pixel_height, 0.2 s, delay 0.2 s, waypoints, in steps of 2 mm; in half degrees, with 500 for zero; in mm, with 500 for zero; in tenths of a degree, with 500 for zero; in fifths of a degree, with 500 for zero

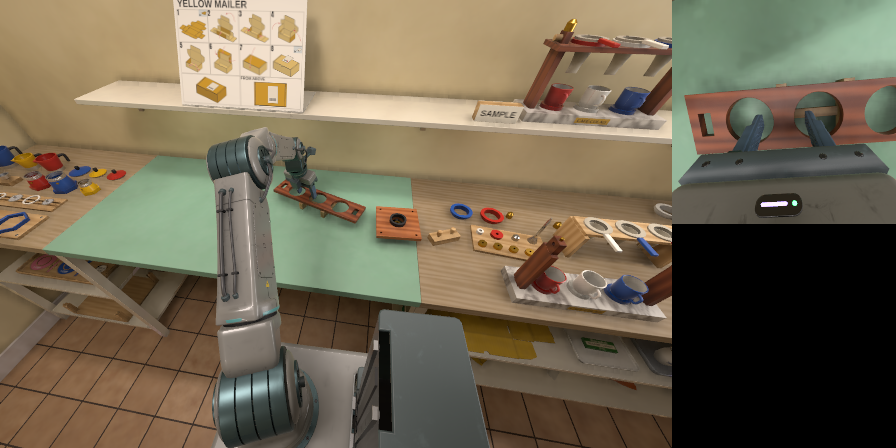R -115 622 776, 13 96 23, 87 -1 -49, 58. Base. Head -83 46. Camera 1533, 0 72 70, 100 0 0

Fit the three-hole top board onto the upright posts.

R306194449500501500500 B500500500 E503499
